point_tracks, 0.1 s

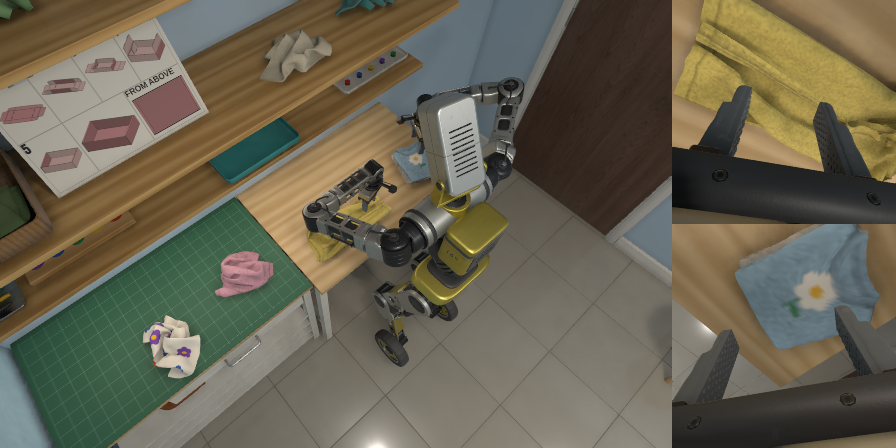R 333 -331 1735, 2 50 86, -22 -84 50, 81. L 132 -83 1708, -1 53 84, -54 71 -45, 53. Base. Camera 2303, -3 -50 -86
0: (420.9, 121.1, 1.632)
1: (420.4, 151.3, 1.710)
2: (412.6, 132.9, 1.760)
10: (370.3, 184.1, 1.606)
11: (363.3, 208.6, 1.691)
12: (372.5, 196.2, 1.724)
base: (0.000, 0.000, 0.000)

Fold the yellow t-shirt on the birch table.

0: (422.7, 115.6, 1.638)
1: (420.7, 146.4, 1.715)
2: (415.9, 127.4, 1.767)
10: (374.8, 181.2, 1.630)
11: (366.9, 205.1, 1.715)
12: (377.3, 193.8, 1.746)
